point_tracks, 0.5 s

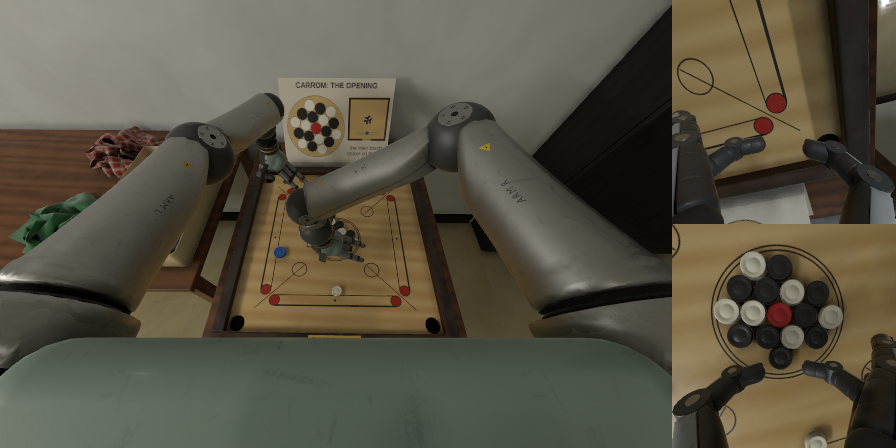R -12 82 724, 14 31 94, 98 10 -18, 37, tips 0 -29 129, 23 96 135, 0 26 131, -23 96 134. L -212 -160 841, 0 53 85, -94 -30 18, 37, tips 0 28 129, 23 -99 133, 0 -27 131, -23 -101 130. Base. Head 0 57. Camera 681, 0 -54 -84
0: (324.4, 239.5, 0.611)
1: (322.6, 247.3, 0.729)
2: (339.9, 249.4, 0.719)
3: (0.000, -0.029, 0.129)
4: (0.023, 0.096, 0.135)
5: (0.000, 0.026, 0.131)
6: (-0.023, 0.096, 0.134)
10: (270.8, 155.1, 0.740)
11: (271.7, 178.3, 0.847)
12: (285.3, 182.3, 0.836)
13: (0.000, 0.028, 0.129)
14: (0.023, -0.099, 0.133)
15: (0.000, -0.027, 0.131)
16: (-0.023, -0.101, 0.130)
base: (0.000, 0.000, 0.000)
head: (0.000, 0.995)

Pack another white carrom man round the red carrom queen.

0: (332.4, 258.1, 0.557)
1: (325.3, 269.9, 0.666)
2: (344.2, 273.0, 0.660)
3: (0.000, -0.028, 0.129)
4: (0.023, 0.102, 0.129)
5: (0.000, 0.026, 0.130)
6: (-0.023, 0.102, 0.129)
10: (296.1, 158.1, 0.753)
11: (296.2, 176.3, 0.869)
12: (309.6, 180.2, 0.859)
14: (0.023, -0.103, 0.128)
16: (-0.023, -0.103, 0.129)
